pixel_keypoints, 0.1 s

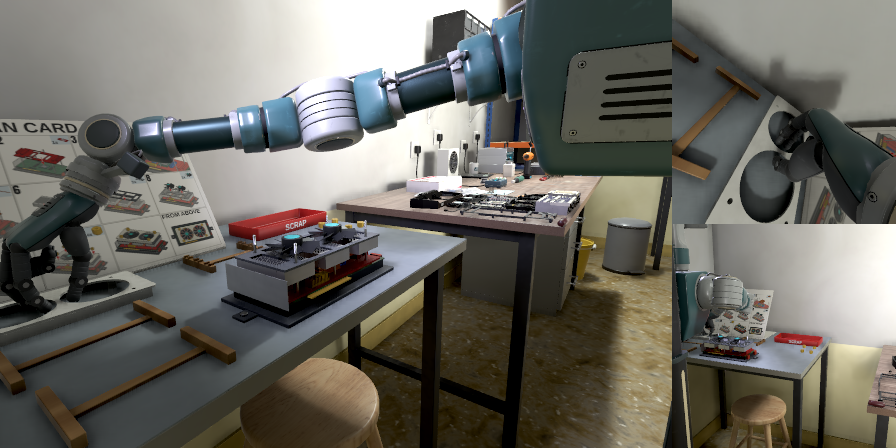R -370 97 485, 3 98 21, -62 19 -76, 18, tips 15 31 124, 23 63 126, 6 63 125, -10 40 66, -22 39 60. Base. Camera 213, -3 -98 -22

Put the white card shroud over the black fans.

R205476500236602494210613507t500504500i500495500m500496500r499500500l501500499 B500500500
